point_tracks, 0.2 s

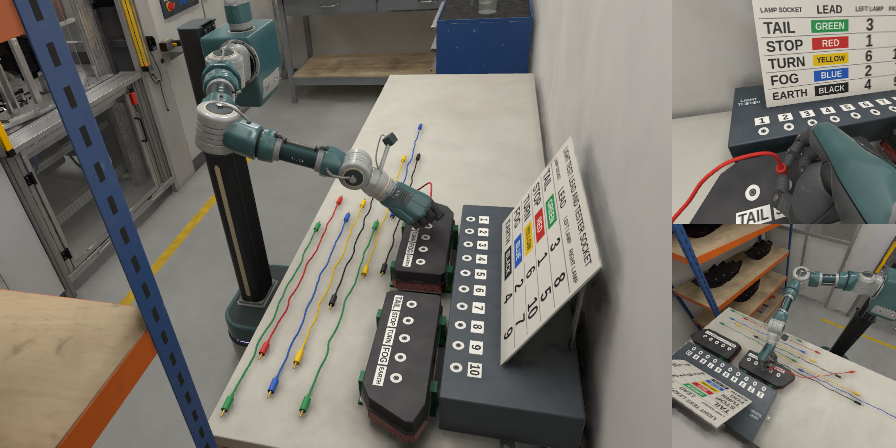R 220 -18 1238, 49 41 77, 70 34 -63, 1, tips 18 36 106, 18 59 108, 7 45 63, -10 43 56, -22 41 51. Base. Camera 788, -10 -83 -55
0: (408.7, 192.2, 1.146)
1: (424.7, 213.7, 1.245)
2: (431.9, 216.7, 1.232)
3: (0.018, 0.036, 0.106)
4: (0.018, 0.059, 0.108)
5: (0.007, 0.045, 0.063)
6: (-0.010, 0.043, 0.056)
7: (-0.022, 0.041, 0.051)
base: (0.000, 0.000, 0.000)

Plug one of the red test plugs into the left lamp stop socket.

0: (408.5, 194.5, 1.149)
1: (424.7, 215.8, 1.247)
2: (431.6, 218.6, 1.235)
3: (0.020, 0.052, 0.096)
4: (0.022, 0.042, 0.097)
5: (0.007, 0.044, 0.063)
7: (-0.021, 0.041, 0.051)
